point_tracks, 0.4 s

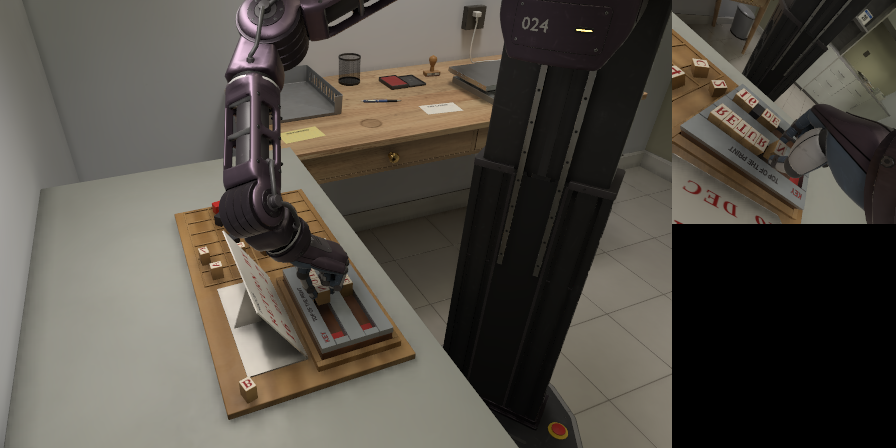R -19 100 772, 0 83 56, 93 -21 31, 7, tips 14 25 104, 14 52 105, 5 38 53, -8 36 47, -18 35 43. Base. Camera 591, 0 -83 -56
0: (321.4, 223.8, 0.704)
1: (313.8, 291.5, 0.768)
2: (330.7, 287.1, 0.776)
3: (0.014, 0.025, 0.104)
4: (0.014, 0.052, 0.105)
5: (0.005, 0.038, 0.053)
6: (-0.008, 0.036, 0.047)
7: (-0.018, 0.035, 0.043)
base: (0.000, 0.000, 0.000)

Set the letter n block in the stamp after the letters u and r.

0: (320.3, 231.6, 0.717)
1: (315.2, 297.0, 0.781)
2: (327.4, 293.8, 0.788)
3: (0.016, 0.042, 0.099)
4: (0.016, 0.037, 0.099)
5: (0.005, 0.037, 0.054)
